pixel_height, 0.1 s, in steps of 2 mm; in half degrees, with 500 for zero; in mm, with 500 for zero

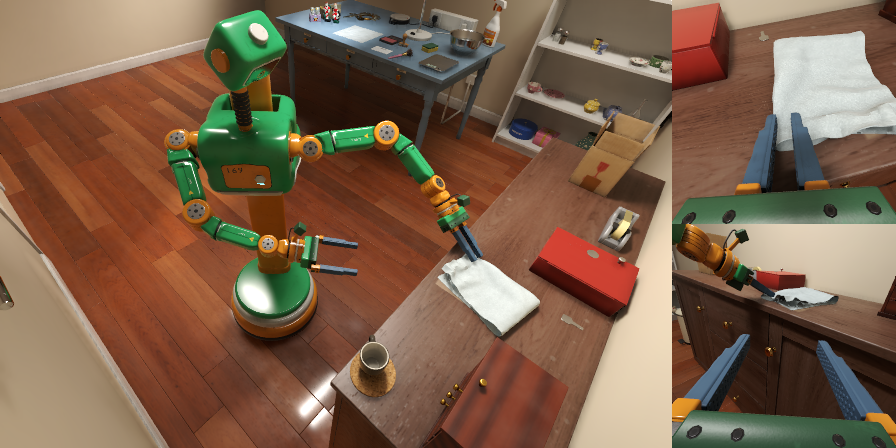R 80 724 563, 99 11 -6, -6 0 -100, 80. L 430 737 597, 52 50 -69, -80 1 -60, 16. Camera 1554, 3 72 69, 100 -5 0

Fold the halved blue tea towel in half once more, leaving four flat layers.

R352258415 L475253411501499501503
